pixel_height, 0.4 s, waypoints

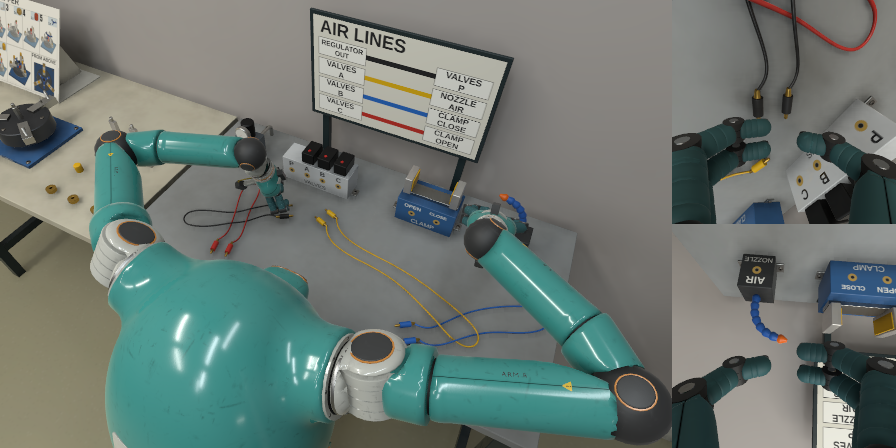R 356 723 634, 40 57 72, -91 12 40, 22, tips 0 -20 129, 12 19 131, -12 19 131. L -127 881 833, 22 93 31, -13 -29 95, 22, tips 0 20 129, 12 -19 131, -12 -19 131. Base. Camera 943, 1 76 64, 100 -2 0

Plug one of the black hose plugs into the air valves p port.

R503268150450511520499t500500500i500500500m500500500 L281196062498498503501t500500500i500500500m500500500 B500500500
